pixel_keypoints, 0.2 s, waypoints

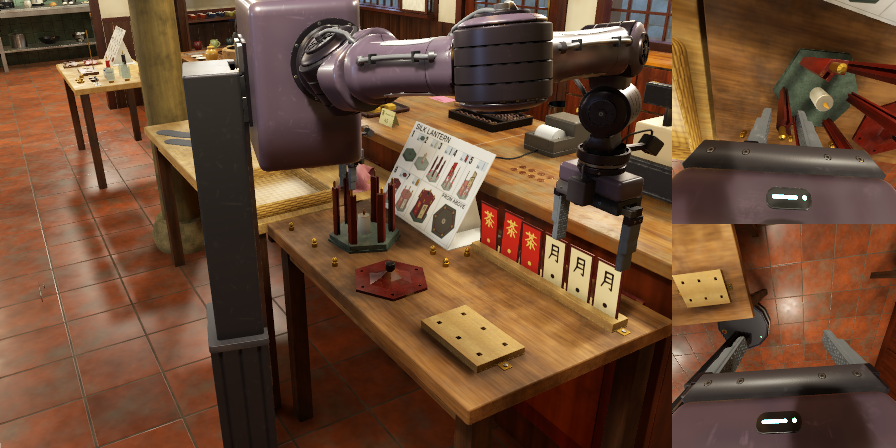R 378 32 932, 3 91 41, 45 35 -82, 110. L 36 -120 1896, 3 92 40, 56 32 -77, 36. Base. Camera 826, -4 -91 -41

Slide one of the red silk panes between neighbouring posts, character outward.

R762417500719507500787557500 L510381500 B500500500
